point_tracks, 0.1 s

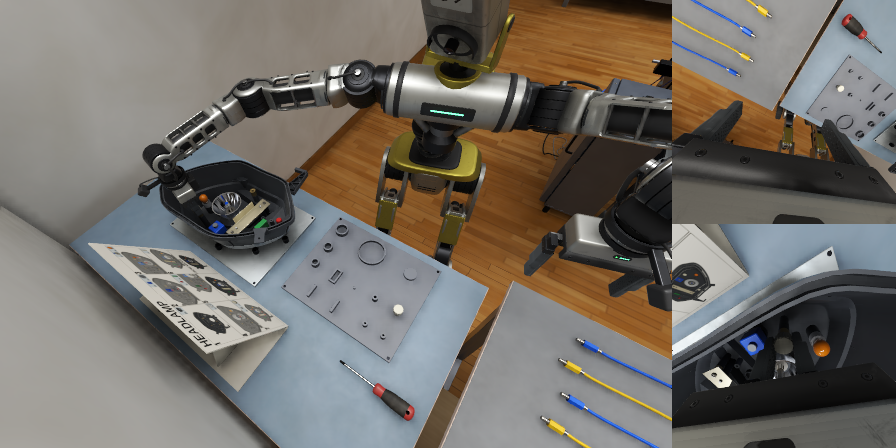R -432 -48 960, 7 56 82, -63 -62 48, 23. L 369 83 485, 7 57 82, -94 -23 23, 110. Base. Camera 836, -7 -57 -82
0: (175.9, 181.3, 0.861)
1: (198.1, 211.7, 0.949)
2: (192.3, 203.3, 0.970)
10: (625.9, 235.5, 0.386)
11: (526.4, 265.5, 0.500)
12: (620.1, 288.1, 0.470)
base: (0.000, 0.000, 0.000)

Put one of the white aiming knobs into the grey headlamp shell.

0: (175.7, 181.3, 0.860)
1: (194.5, 210.0, 0.953)
2: (195.0, 204.9, 0.964)
